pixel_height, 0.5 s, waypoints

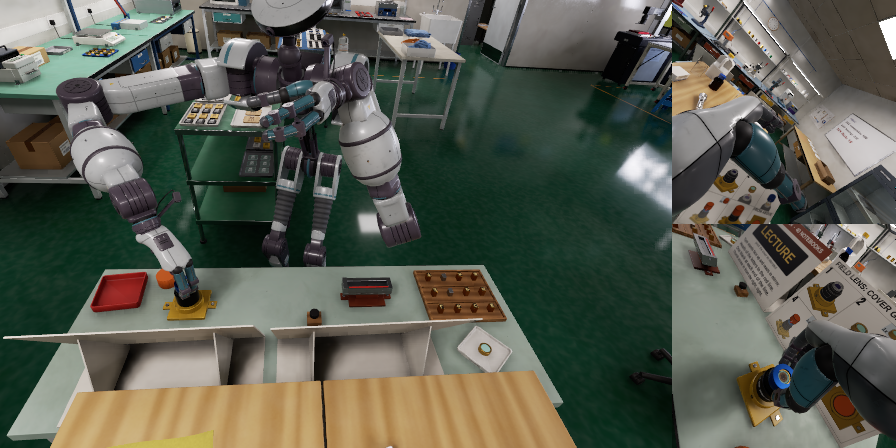R -359 726 628, 0 100 1, 70 0 -72, 39, tips 21 26 153, 30 87 155, 6 83 154. L -121 249 637, -92 16 -37, -37 6 93, 119, tips 21 13 152, 30 -130 154, 6 -130 154. Camera 826, 4 62 78, 100 -7 0

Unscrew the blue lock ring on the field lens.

R183280103500425498485t503522495i499481495m501491497 L262111578500500500500
